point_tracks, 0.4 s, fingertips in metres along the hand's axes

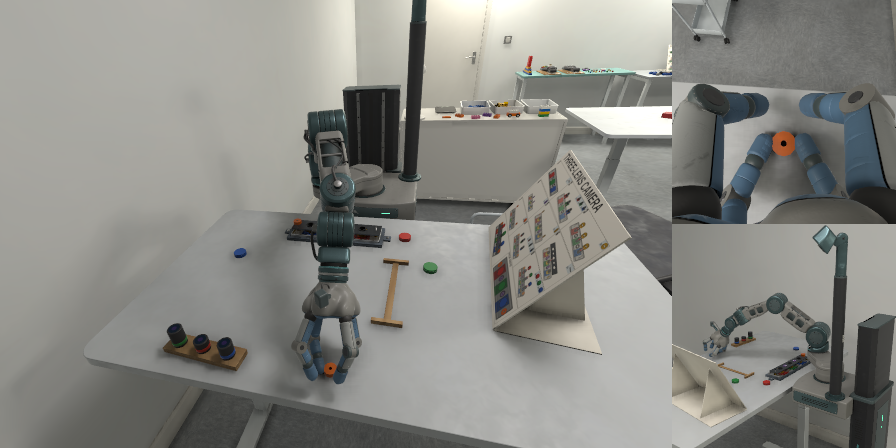R -14 269 599, -5 99 -15, -57 9 81, 42, tips 0 -33 157, 33 0 157, 0 28 159, -29 0 159. Base. Camera 568, -7 -85 -52
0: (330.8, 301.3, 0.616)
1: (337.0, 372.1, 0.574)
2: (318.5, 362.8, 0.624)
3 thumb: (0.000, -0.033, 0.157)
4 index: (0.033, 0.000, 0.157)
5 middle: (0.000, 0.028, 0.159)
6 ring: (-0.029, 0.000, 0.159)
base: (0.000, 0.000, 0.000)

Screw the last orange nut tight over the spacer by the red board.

0: (330.7, 301.9, 0.617)
1: (334.6, 371.5, 0.580)
2: (320.3, 364.4, 0.619)
3 thumb: (0.000, -0.034, 0.157)
4 index: (0.033, 0.000, 0.156)
5 middle: (0.000, 0.024, 0.156)
6 ring: (-0.025, 0.000, 0.157)
